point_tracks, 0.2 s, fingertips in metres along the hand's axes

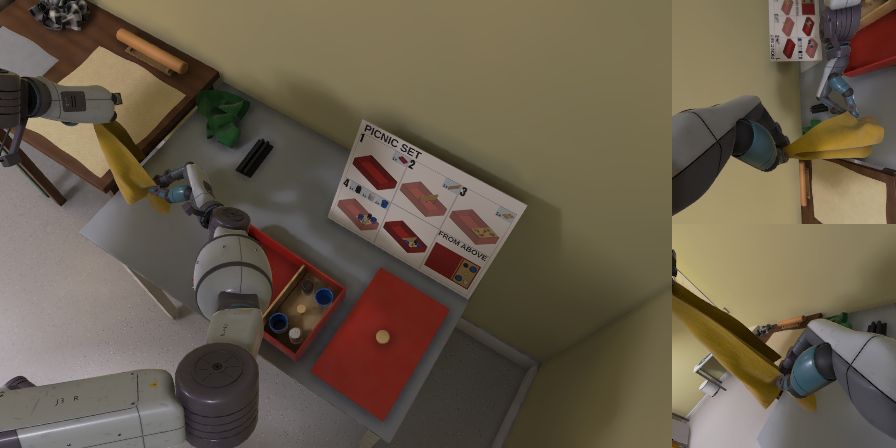R -420 -91 1265, -92 2 39, 17 -88 45, 0, tips 19 48 153, 29 60 154, 7 58 153. L -474 -226 1065, -27 -18 95, -96 12 -25, 0, tips 16 -53 152, 30 -60 154, 6 -65 155. Base. Camera 1287, 1 -45 -90
0: (198.3, 181.6, 1.219)
1: (154.8, 187.8, 1.260)
2: (157.5, 180.6, 1.269)
3 thumb: (0.019, 0.048, 0.153)
4 index: (0.029, 0.060, 0.154)
5 middle: (0.007, 0.058, 0.153)
10: (84.5, 107.3, 0.952)
11: (89.6, 108.9, 1.063)
12: (100.5, 108.3, 1.068)
13 thumb: (0.016, -0.053, 0.152)
14 index: (0.030, -0.060, 0.154)
15 middle: (0.006, -0.065, 0.155)
base: (0.000, 0.000, 0.000)

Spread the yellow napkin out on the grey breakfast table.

0: (193.0, 193.9, 1.197)
1: (151.8, 192.7, 1.248)
2: (155.9, 185.7, 1.256)
3 thumb: (0.024, 0.077, 0.141)
4 index: (0.028, 0.041, 0.145)
5 middle: (0.007, 0.050, 0.149)
10: (77.2, 105.5, 0.952)
11: (81.4, 112.5, 1.063)
12: (92.3, 111.2, 1.069)
13 thumb: (0.025, -0.080, 0.140)
14 index: (0.028, -0.041, 0.145)
15 middle: (0.007, -0.054, 0.150)
